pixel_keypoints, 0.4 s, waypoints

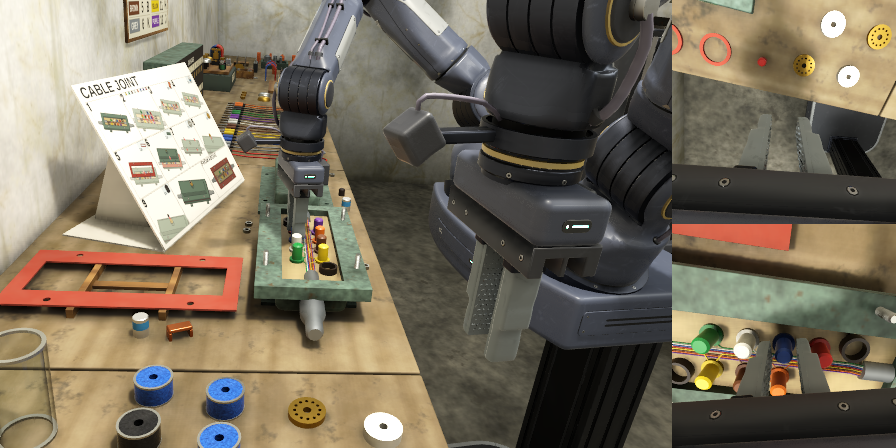R -67 5 903, -9 92 38, -32 -39 87, 23. L 113 77 395, -9 92 38, -24 -39 89, 23. Base. Camera 427, 9 -92 -38

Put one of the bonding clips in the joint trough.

R465389495464502496457487496 L689422500 B500500500
